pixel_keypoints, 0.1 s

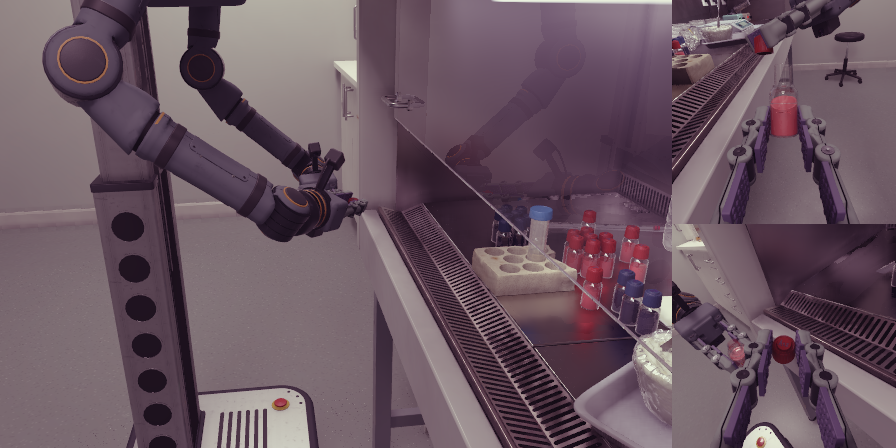R 29 -40 1042, 47 -11 88, 81 46 -37, 21. L -10 -26 1160, 23 46 -86, -97 15 -18, 25. Camera 1249, -2 -93 -37

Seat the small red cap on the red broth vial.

R464472522487444517502455523 L482444500485481501502477499
